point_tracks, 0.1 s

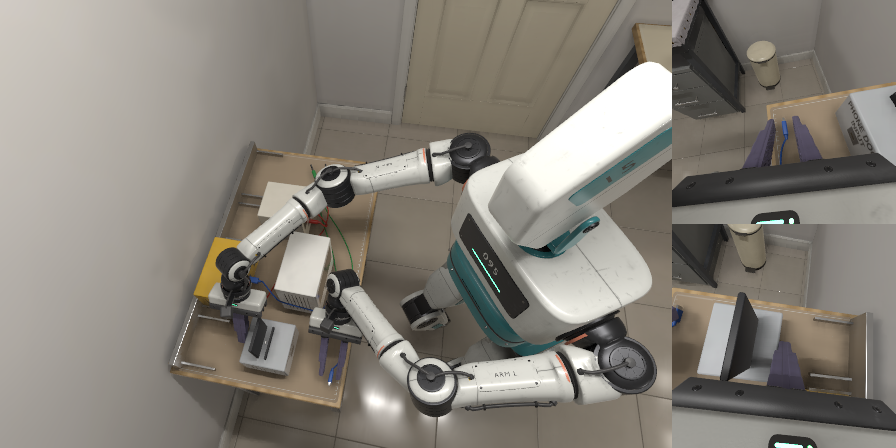R -244 295 1071, -5 79 61, -98 -16 12, 0. L -14 375 1041, -12 92 37, -97 -18 15, 32. Camera 1142, -4 -47 -88
0: (237.9, 304.9, 0.997)
1: (245.7, 336.2, 1.069)
2: (238.4, 334.8, 1.072)
10: (335.0, 331.6, 0.997)
11: (319.6, 367.9, 1.045)
12: (339.5, 372.8, 1.038)

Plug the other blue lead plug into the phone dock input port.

0: (239.0, 305.3, 0.997)
1: (247.0, 336.6, 1.069)
2: (239.8, 335.2, 1.071)
10: (333.9, 332.0, 1.004)
11: (319.2, 368.6, 1.052)
12: (339.0, 372.9, 1.044)
